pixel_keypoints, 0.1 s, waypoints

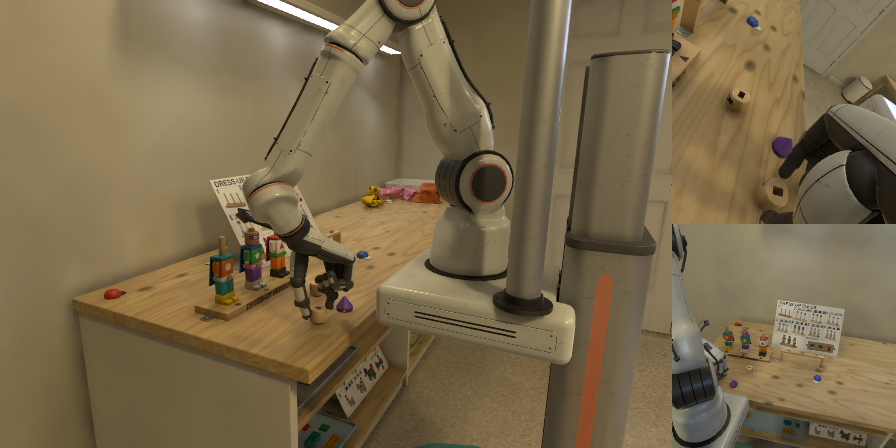R -38 176 942, 1 98 21, 70 -16 70, 26, tips 21 33 176, 22 100 178, 9 61 105, -14 57 94, -30 55 85. Base. Camera 415, 0 -98 -21

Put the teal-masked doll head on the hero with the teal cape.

R481550504475633508488625503t500505500i500495500m500501500r500500500l500500499 B501500500
